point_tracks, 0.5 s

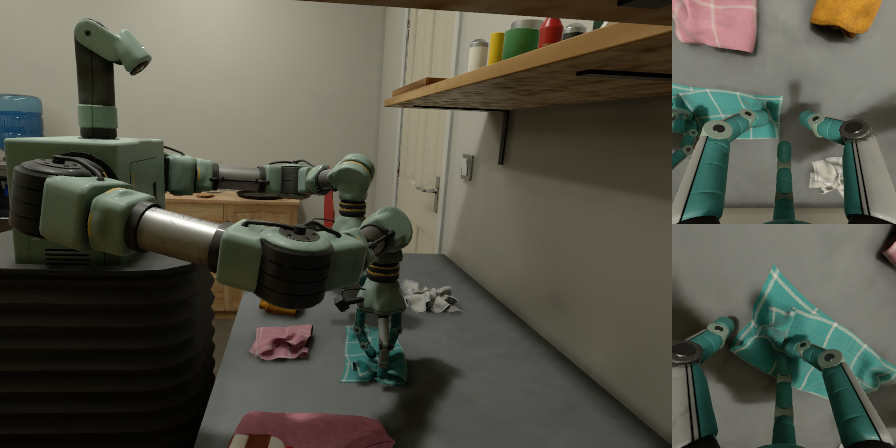R 80 246 872, -4 98 20, -4 -20 98, 43, tips 0 -69 147, 8 5 146, -9 5 147. L 30 126 1043, -4 98 20, -57 -19 80, 40, tips 0 28 146, 24 -14 147, -24 -14 147. Base. Camera 443, 4 -98 -20
0: (380.7, 291.9, 0.848)
1: (378.8, 359.7, 0.841)
2: (374.7, 344.0, 0.903)
3: (0.000, -0.069, 0.147)
4: (0.008, 0.005, 0.146)
5: (-0.009, 0.005, 0.147)
10: (350.6, 226.6, 1.019)
11: (340.4, 274.4, 1.067)
12: (356.1, 281.8, 1.019)
13: (0.000, 0.028, 0.146)
14: (0.024, -0.014, 0.147)
15: (-0.024, -0.014, 0.147)
base: (0.000, 0.000, 0.000)

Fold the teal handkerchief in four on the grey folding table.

0: (380.1, 297.8, 0.854)
1: (378.3, 365.2, 0.846)
2: (374.2, 349.1, 0.908)
3: (0.000, -0.069, 0.146)
4: (0.009, 0.005, 0.146)
10: (350.6, 226.6, 1.019)
11: (340.4, 274.4, 1.067)
12: (356.0, 281.8, 1.019)
14: (0.024, -0.015, 0.146)
15: (-0.025, -0.014, 0.146)
